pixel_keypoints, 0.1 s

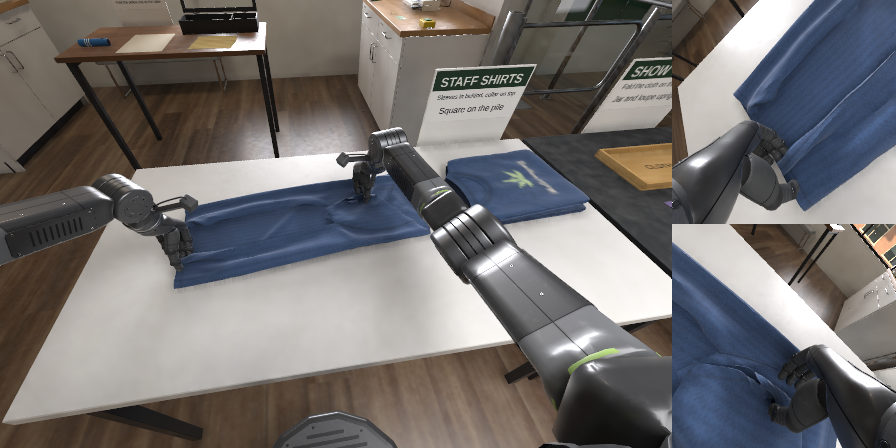R 79 -87 830, 4 77 64, -29 -60 74, 36, tips 15 22 124, 21 72 125, 3 72 125, -12 72 122, -28 75 109. L -368 86 673, 5 90 42, 14 41 -90, 36, tips 15 -21 124, 21 -72 125, 4 -72 125, -13 -72 122, -28 -75 109. Base. Head -9 46. Camera 588, 1 -67 -74

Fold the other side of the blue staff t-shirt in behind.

R526400497528462504520444507t500499500i500500499m500501500r500500500l500499500 L330483492343559506352536511t500500500i500500500m500499499r500500500l500500500 B500500500 E499500
